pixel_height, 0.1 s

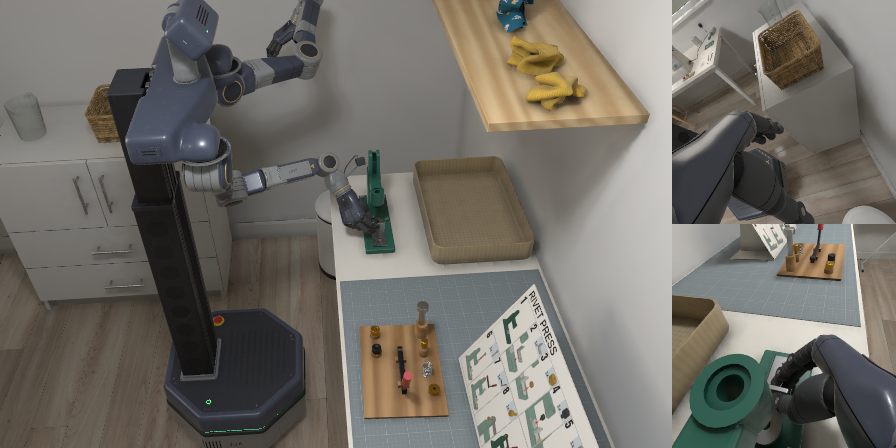R 75 1309 1503, 62 78 10, 2 11 -99, 3, tips 15 37 124, 23 54 125, 7 55 126, -10 42 56, -22 42 51. L -212 1071 2181, 5 99 13, 97 -7 22, 96, tips 15 12 123, 21 -106 124, 4 -106 125, -13 -107 122, -28 -104 102. Base. Camera 1359, -2 65 76, 100 3 0

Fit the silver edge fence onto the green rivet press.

R373224050500500500504t500498499i501503499m500503499r500500500l500500500 L286054287 B500500500
